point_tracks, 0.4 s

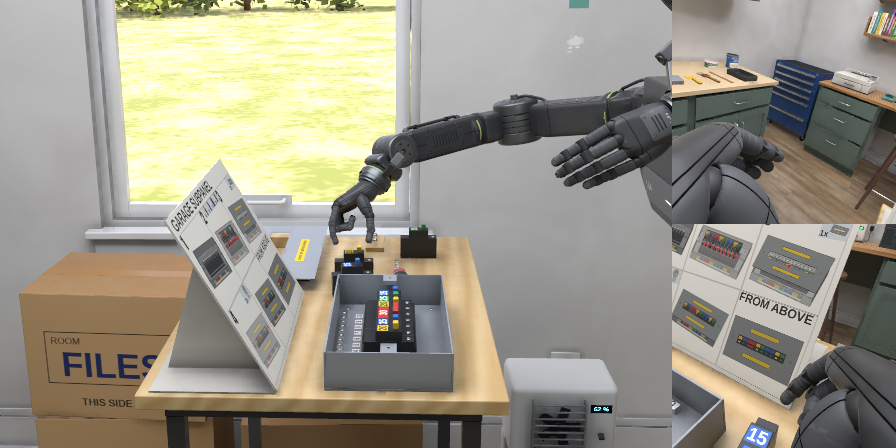R 30 27 1765, 7 96 -28, -99 4 -9, 33, tips 13 8 104, 13 71 105, 5 36 62, -8 34 55, -18 33 50. L 292 -79 1133, -67 45 60, 59 -17 79, 81, tips 13 10 103, 18 -89 104, 3 -89 105, -11 -90 102, -24 -88 86. Base. Camera 619, -1 -96 -27
0: (346.6, 177.2, 1.799)
1: (364.9, 236.7, 1.768)
2: (337.0, 237.9, 1.763)
3: (0.013, 0.008, 0.104)
4: (0.013, 0.071, 0.105)
5: (0.005, 0.036, 0.062)
6: (-0.008, 0.034, 0.055)
7: (-0.018, 0.033, 0.050)
10: (663.6, 106.0, 1.061)
11: (592.5, 153.4, 1.172)
12: (560.0, 162.9, 1.093)
13: (0.013, 0.010, 0.103)
14: (0.018, -0.089, 0.104)
15: (0.003, -0.089, 0.105)
16: (-0.011, -0.090, 0.102)
17: (-0.024, -0.088, 0.086)
base: (0.000, 0.000, 0.000)

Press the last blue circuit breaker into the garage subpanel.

0: (344.4, 177.6, 1.813)
1: (362.6, 236.9, 1.783)
2: (334.9, 238.1, 1.779)
6: (-0.009, 0.034, 0.054)
10: (663.7, 106.1, 1.061)
11: (592.5, 153.5, 1.172)
12: (560.0, 162.9, 1.093)
